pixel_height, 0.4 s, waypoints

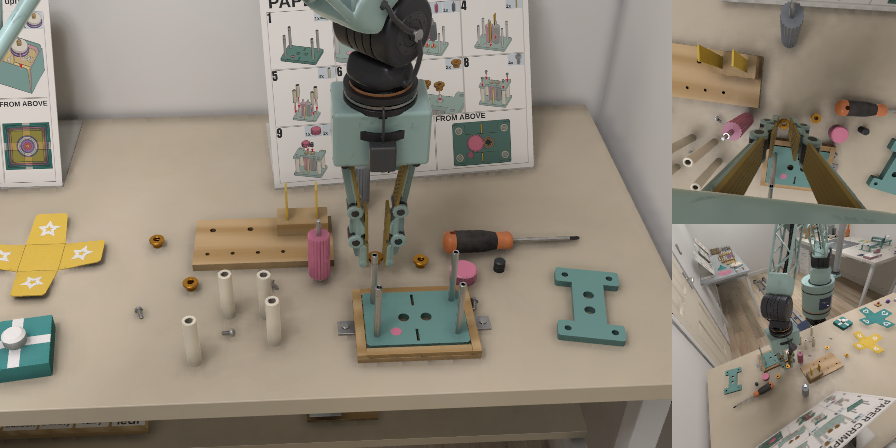R 51 817 951, 0 100 0, 100 0 5, 21. Base. Camera 869, 0 63 77, 100 0 0

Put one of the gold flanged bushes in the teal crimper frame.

R385211136500500500490 B500500500
